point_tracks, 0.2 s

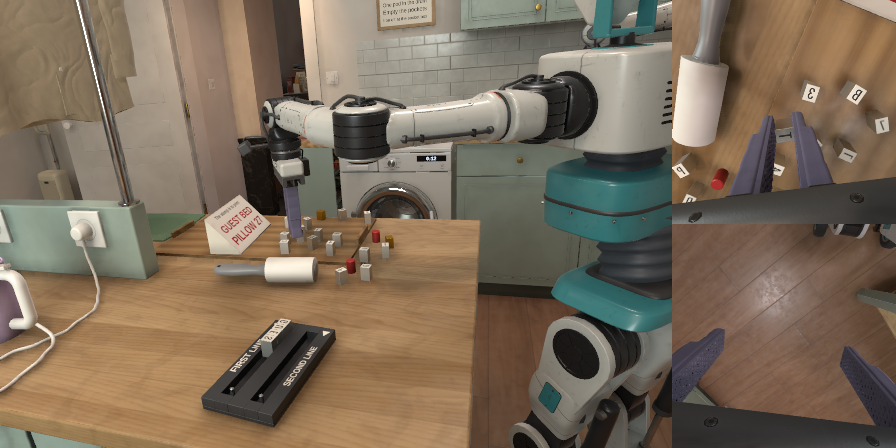R 718 -273 1352, 8 94 34, -89 22 -41, 128. L -91 14 1050, 8 94 34, -26 -31 92, 19. Base. Camera 433, -8 -94 -34
0: (588.2, 85.3, 1.311)
1: (600.8, 124.9, 1.382)
2: (566.4, 132.1, 1.322)
10: (288.0, 177.1, 1.009)
11: (292.8, 226.3, 1.068)
12: (295.9, 231.9, 1.032)
base: (0.000, 0.000, 0.000)

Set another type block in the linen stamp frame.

0: (588.2, 85.3, 1.311)
1: (600.9, 124.9, 1.382)
2: (566.5, 132.1, 1.322)
10: (285.2, 166.9, 0.982)
11: (290.7, 219.4, 1.031)
12: (292.7, 222.1, 1.013)
